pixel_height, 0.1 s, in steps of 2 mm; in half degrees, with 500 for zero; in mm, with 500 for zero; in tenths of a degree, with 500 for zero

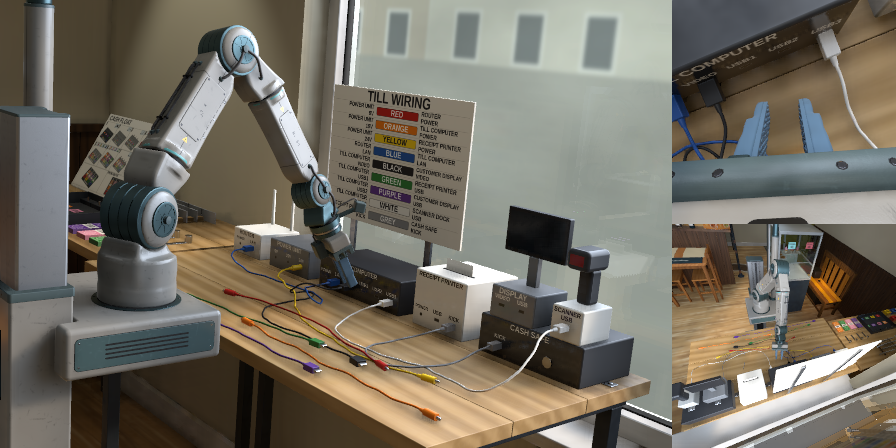R 66 520 2012, 43 89 17, 36 0 -93, 27. Base. Camera 1410, 1 19 98, 100 -7 0

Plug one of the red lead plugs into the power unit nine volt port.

R352283447499527500500 B500500500
